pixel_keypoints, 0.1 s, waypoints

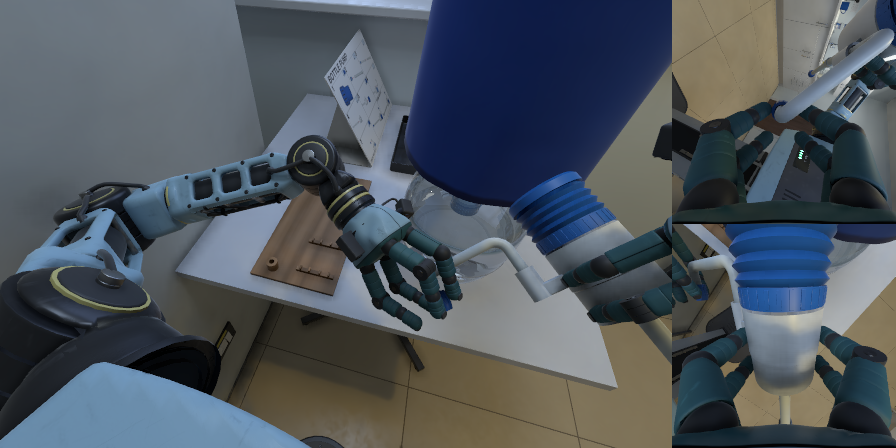R 276 54 297, -9 46 88, 92 -30 26, 63, tips 18 -40 130, 19 39 131, -19 39 131, -19 -39 131. L 110 93 353, 61 76 -23, 38 -54 -75, 25, tips 19 21 131, 19 -21 131, -19 -20 131, -19 20 131. Base. Head 35 48. Camera 1312, 0 -67 -74

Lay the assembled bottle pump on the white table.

R903495497755598507804563493t501535491i504447477m504448478r504553477 L523512544597614510584625526t500501500i500501500m500500500r500500500 B500500500 E497501
